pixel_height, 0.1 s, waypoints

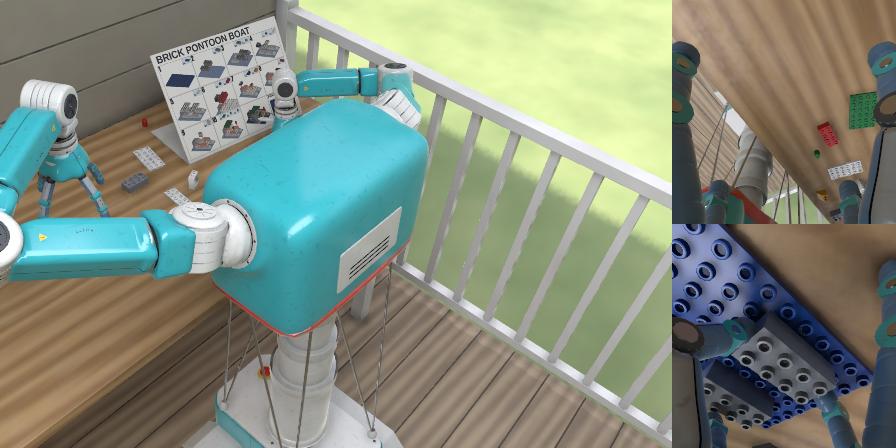R -24 1112 1451, 9 99 -13, 85 -1 53, 57, tips 0 -33 121, 78 0 121, 0 37 122, -81 0 120. L -406 833 898, 0 100 0, -90 0 43, 126, tips 0 73 123, 73 0 123, 0 -73 123, -73 0 123. Base. Camera 1134, 7 68 73, 99 -10 0

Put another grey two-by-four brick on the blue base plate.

R287157012499501501486t500524490i501500499m500461483r496500498 L072199301500500500500
